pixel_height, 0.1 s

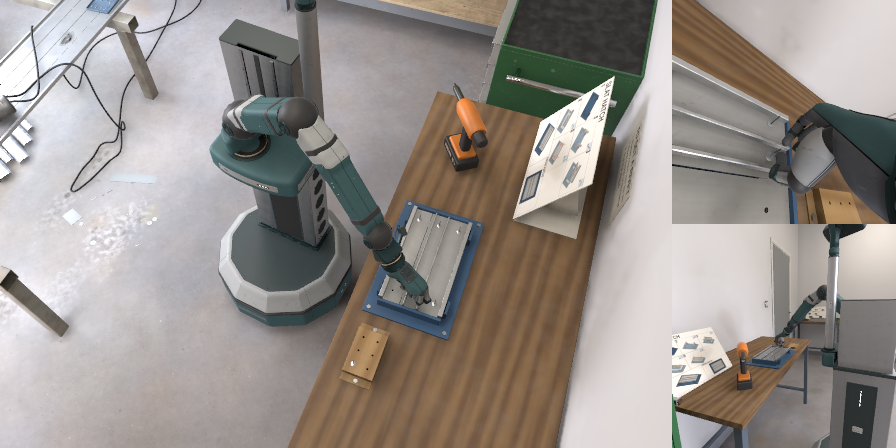R 168 1487 684, 6 100 -6, 70 -8 -71, 5, tips 17 32 107, 18 61 108, 7 43 72. Base. Camera 1542, -3 85 53, 100 3 0

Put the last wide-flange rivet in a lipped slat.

R408300070500505500501t500500500i500500500m500500501 B500500500
